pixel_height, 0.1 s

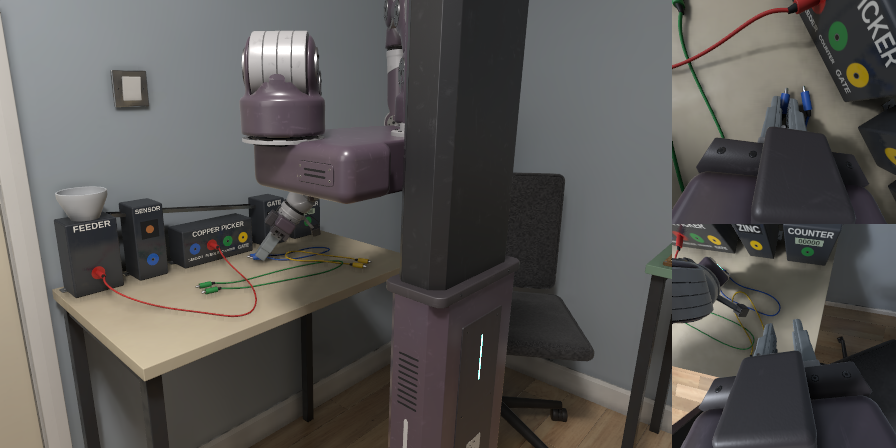R 50 272 1372, -52 82 24, 42 0 91, 26. L -200 431 1276, -59 80 -8, -13 0 99, 12. Base. Camera 455, 0 26 96, 100 0 0

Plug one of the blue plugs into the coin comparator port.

R353187183 L257240060500512500488 B500500500
